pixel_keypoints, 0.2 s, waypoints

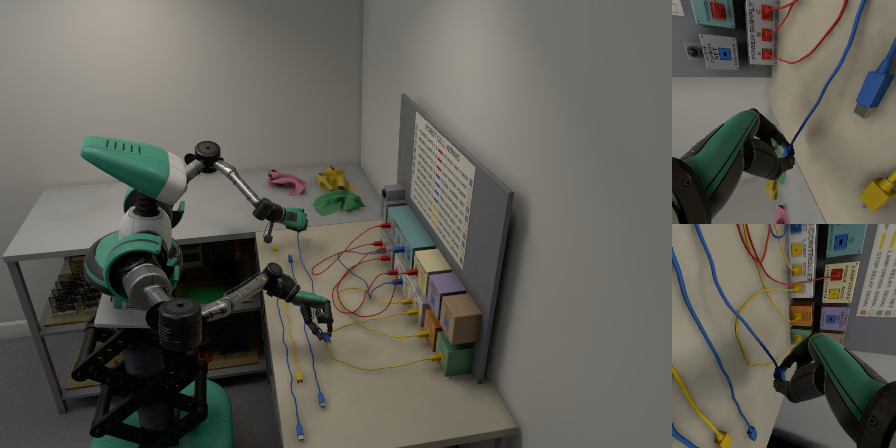R -33 307 1536, 32 92 -21, 90 -22 38, 3, tips 15 34 124, 16 60 126, 7 45 64, -10 41 57, -21 41 52. L -141 19 2096, 4 28 96, -100 -1 5, 3, tips 15 -33 124, 16 -58 126, 6 -44 67, -10 -40 59, -21 -40 53. Base. Camera 1091, -1 -88 -48

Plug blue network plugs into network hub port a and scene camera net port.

R469582497485642502489639501t501510497i501491497m500500500r500501499l500500499 L456483492461498492464498491t501491498i501510497m500500498r500499499l500499499 B500500500
